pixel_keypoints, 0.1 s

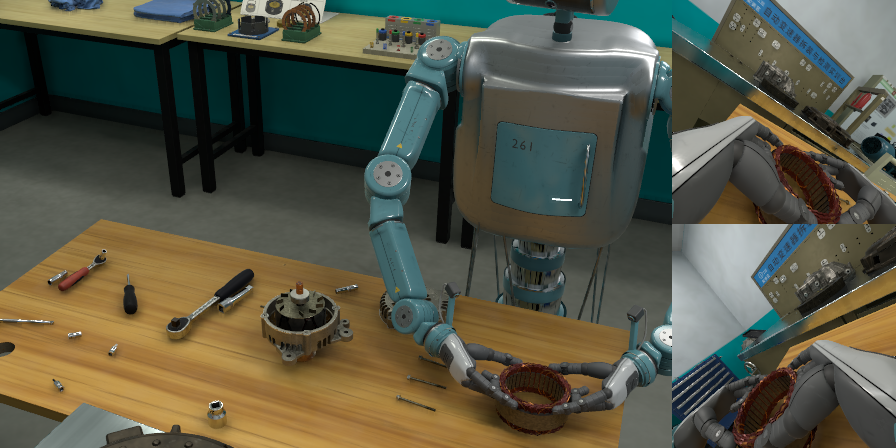R 305 267 1350, 94 30 -15, -28 47 -84, 69, tips 10 -10 123, 12 103 123, 6 45 70. L 373 279 1333, -97 10 23, 16 -48 86, 67, tips 13 12 122, 15 -97 125, 6 -43 74. Base. Camera 958, -1 -87 -48

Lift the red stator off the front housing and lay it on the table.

R621699499690709495689750504t505512503i503487503m500498501 L782736504707719499710761509t507467503i503536499m500500500 B500500500
